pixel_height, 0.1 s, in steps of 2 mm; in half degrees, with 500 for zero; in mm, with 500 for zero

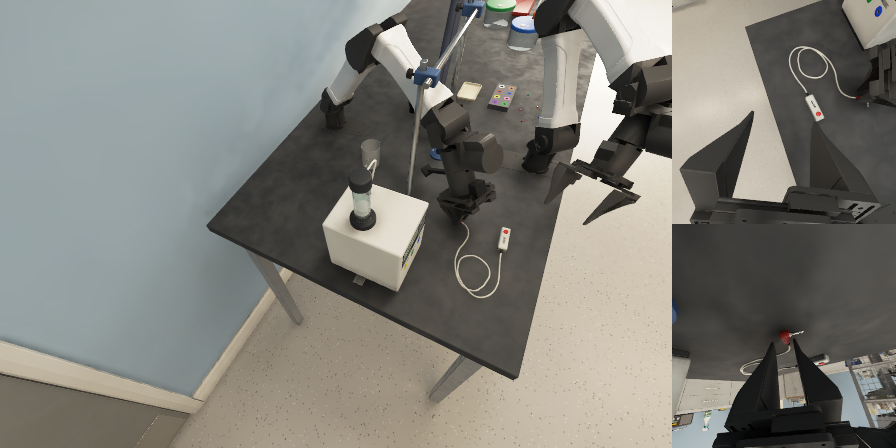R 228 665 468, 30 85 -43, 82 1 58, 24. L 396 544 389, -44 77 -45, -53 18 83, 75. Camera 1479, -9 81 58, 99 11 0

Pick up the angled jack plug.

R457218407500500500489
